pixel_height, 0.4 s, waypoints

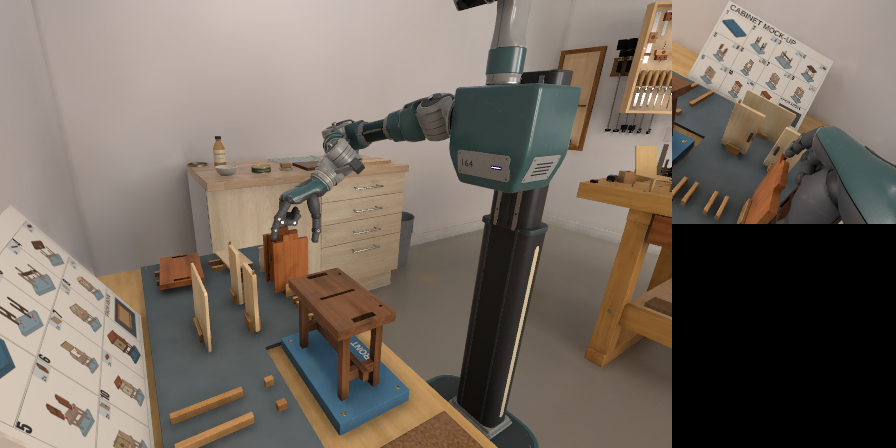R -87 277 728, -11 95 -28, -86 -23 -45, 58, tips 15 -3 124, 15 96 125, 6 44 74, -10 41 66, -21 39 59. Base. Camera 418, 1 32 95, 100 -2 0

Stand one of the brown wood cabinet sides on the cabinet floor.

R295235141499500500486t500510500i500489500m500500500l500500500 B500499500
